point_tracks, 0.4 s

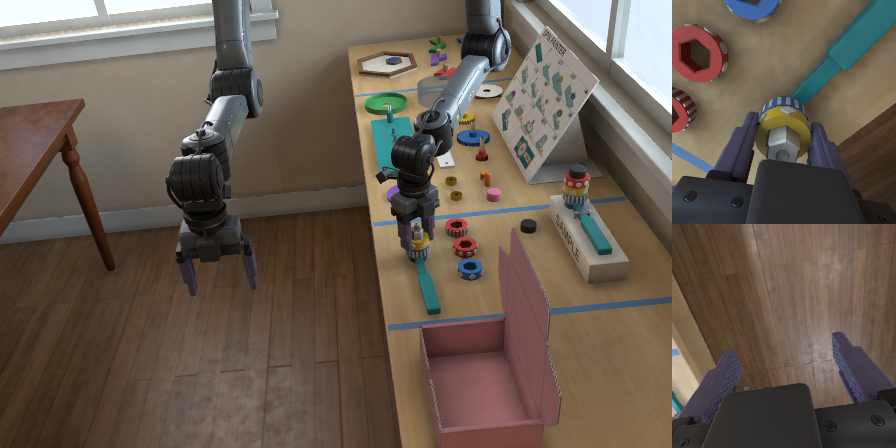R -195 101 1157, 10 83 55, -99 10 3, 94. L 178 32 1477, 11 83 55, -82 39 -41, 51. Base. Camera 915, -10 -83 -55
0: (207.5, 224.2, 1.091)
1: (254.7, 278.4, 1.155)
2: (189.2, 285.2, 1.158)
10: (413.4, 191.1, 1.411)
11: (403.5, 244.1, 1.463)
12: (428.5, 231.3, 1.492)
base: (0.000, 0.000, 0.000)

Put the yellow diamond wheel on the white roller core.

0: (207.5, 224.2, 1.091)
1: (254.8, 278.4, 1.155)
2: (189.3, 285.2, 1.158)
10: (413.7, 191.6, 1.412)
11: (400.0, 246.5, 1.458)
12: (432.4, 230.0, 1.496)
